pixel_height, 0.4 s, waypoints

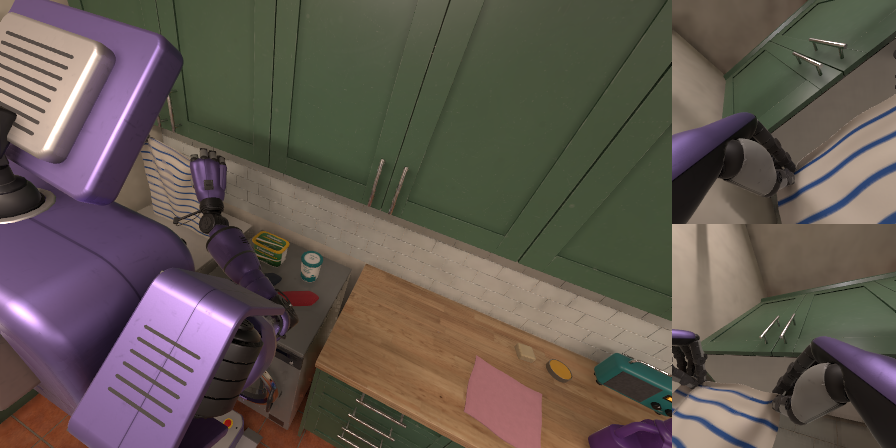R -504 613 1170, -42 7 91, -1 -100 7, 0, tips 26 68 217, 37 90 220, 7 85 218, -22 88 213, -48 92 191. L -804 612 1298, 37 13 92, -4 99 -13, 0, tips 25 -73 217, 38 -92 221, 7 -90 219, -22 -88 213, -48 -92 191. Camera 1105, 11 58 80, 98 -18 0

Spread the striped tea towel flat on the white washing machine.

R208152492495498496500t503528489i498483493m501495497r500500500l500501500 L153132492499491501500t505470488i497520492m501508496r500499500l500499500
